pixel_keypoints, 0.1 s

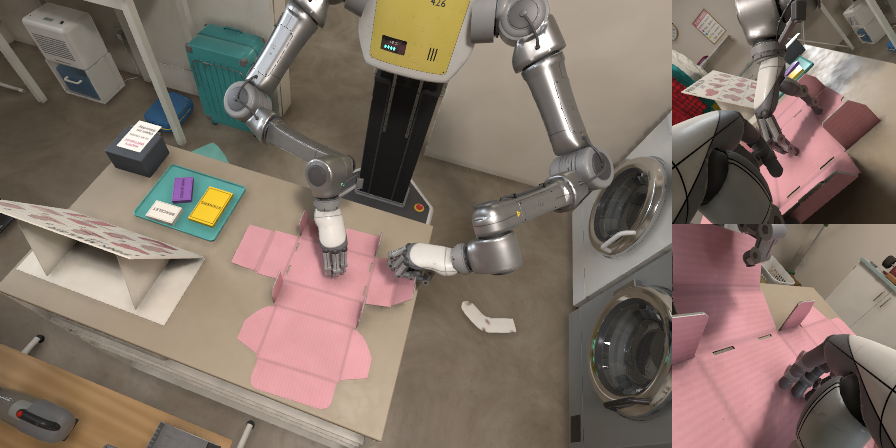R -2 81 998, -5 56 83, 16 82 -55, 80, tips 11 2 133, 25 98 136, 6 98 135, -11 100 131. L 164 120 911, -32 57 75, 91 40 8, 26, tips 15 -21 122, 17 -80 124, 7 -47 80, -11 -43 72. Base. Camera 896, 5 -55 -84

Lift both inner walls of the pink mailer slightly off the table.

R500511510495524507501570513t500503500i500500500m500500501r500500500 L591535500573578500559569501t501498500i500500500m500500500r500499499 B500500500
